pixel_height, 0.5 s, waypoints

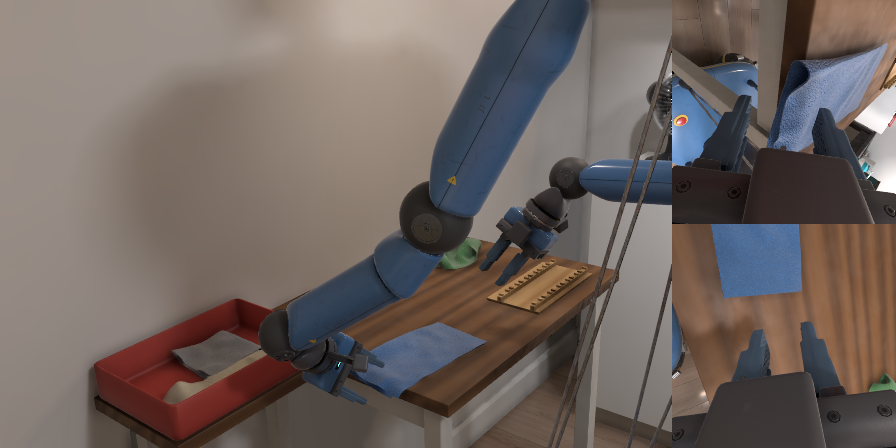R 268 582 1356, -58 81 9, -62 -50 60, 31. L 15 697 1184, 56 66 49, 49 -75 44, 58. Base. Camera 702, -2 33 94, 100 5 0

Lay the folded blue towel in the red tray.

R494271120 L375373003500500500493 B500500500
